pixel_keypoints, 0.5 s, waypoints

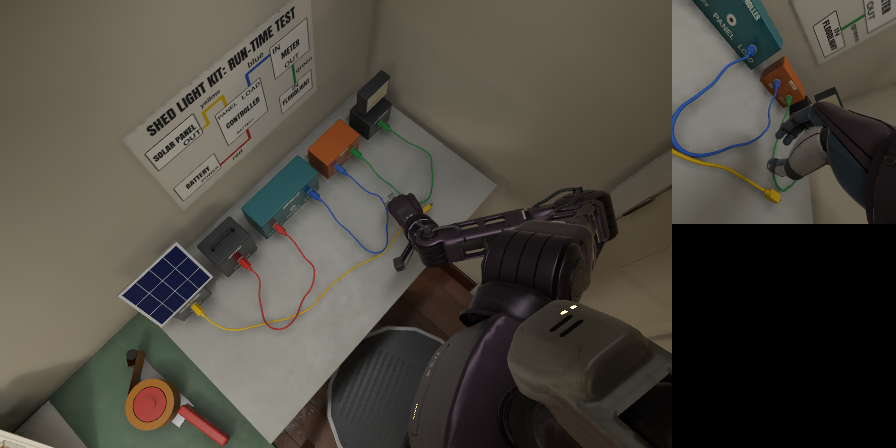R 148 -24 1072, 14 2 99, -57 -82 9, 27, tips 12 20 104, 20 59 105, 5 59 105, -9 34 56, -18 33 50. Base. Camera 1075, 0 -33 -94

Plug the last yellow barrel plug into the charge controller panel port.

R586474520598474513585458514t500500500m500500500r500500500l500500500
